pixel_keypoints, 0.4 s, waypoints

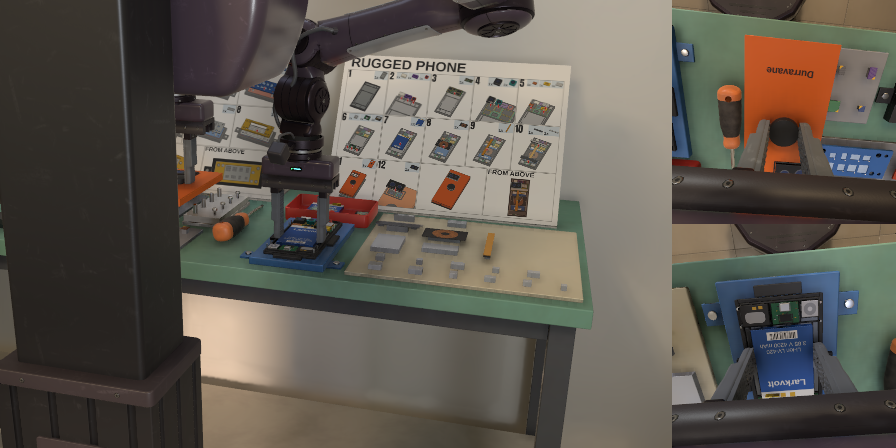R -56 12 1229, -3 95 31, -97 -10 23, 58. L -254 -80 1270, -2 95 32, -97 -10 22, 28. Base. Camera 1283, 2 -95 -31

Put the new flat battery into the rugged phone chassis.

R464400500492517499436507502 L340314500337424497348426502 B500500500
